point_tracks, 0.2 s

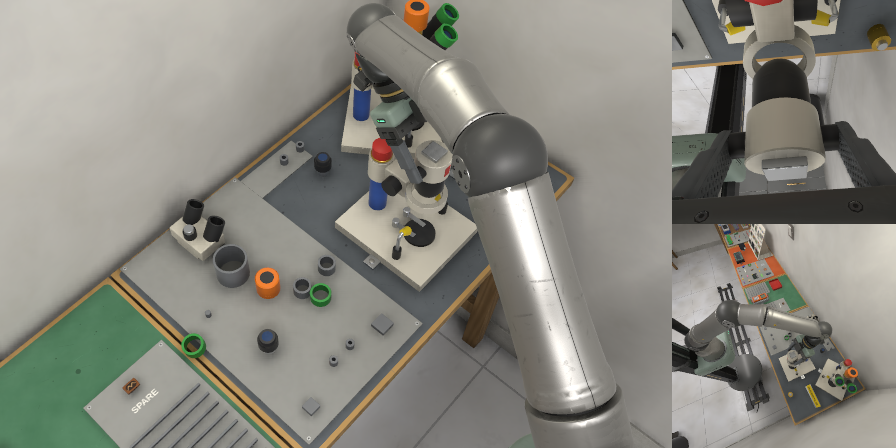R 151 -102 1150, 44 79 43, 68 -60 42, 80. Base. Camera 1118, 1 -56 -83
0: (400.9, 92.0, 1.099)
1: (411.2, 176.4, 1.129)
2: (450.5, 140.7, 1.171)
base: (0.000, 0.000, 0.000)

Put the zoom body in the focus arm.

0: (400.8, 92.3, 1.099)
1: (413.0, 174.8, 1.132)
2: (448.5, 142.7, 1.169)
